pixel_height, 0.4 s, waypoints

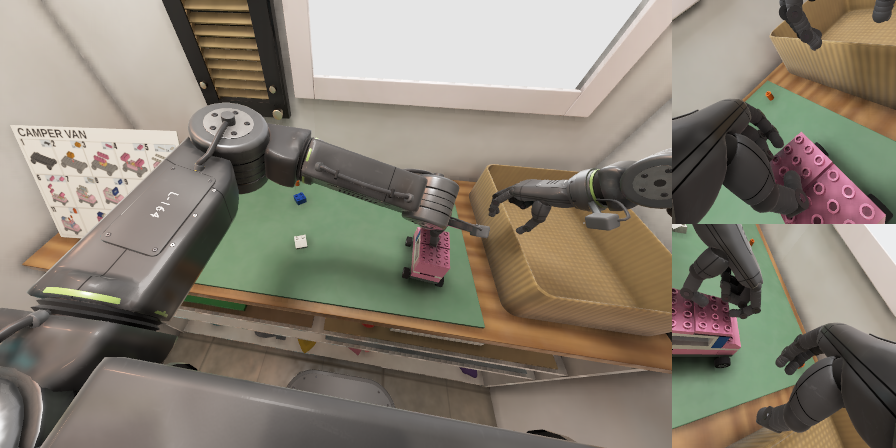R 355 357 296, 0 100 1, -53 0 85, 44, tips 12 11 105, 20 67 106, 6 67 105, -9 34 55, -18 33 50. L 230 416 300, 19 98 -10, -47 -1 -88, 16, tips 14 -19 90, 14 -59 92, 5 -36 62, -8 -34 55, -18 -33 50. Base. Head 8 51. Camera 539, 0 78 62, 100 0 0

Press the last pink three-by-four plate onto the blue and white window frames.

R507219183500500500499t500500500i500499500m500499500r500500500l500500500 L436234121502529500494t500498500i500504499m500500500r500500500l500500500 B500500500 E499500
